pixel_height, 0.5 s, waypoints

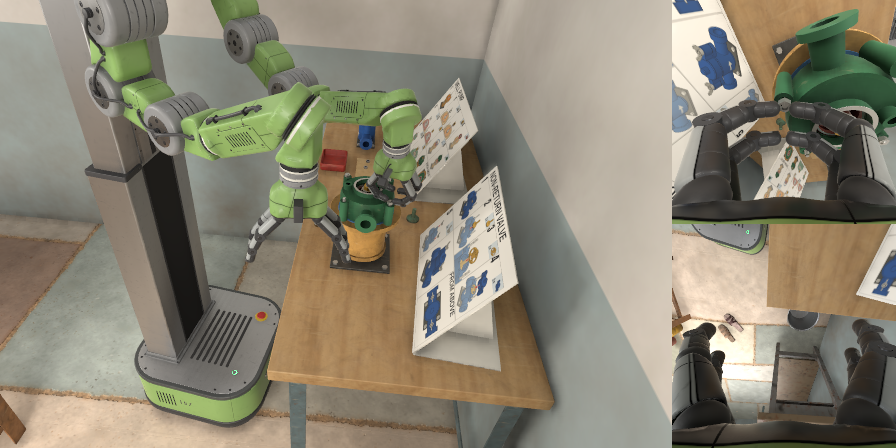R -40 529 586, 0 100 -1, 100 0 5, 126, tips 18 -82 142, 18 82 142, -18 82 142, -18 -82 142. L 169 620 892, 10 98 19, -90 1 44, 8, tips 18 12 130, 18 -12 130, -18 -10 129, -18 10 129. Base. Camera 836, 3 62 78, 100 -5 0

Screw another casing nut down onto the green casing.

R298250307500500500500t500499500i500500500m500500500r500500500 L397202214500628499492t500498499i500504499m500502499r500498499 B500500500
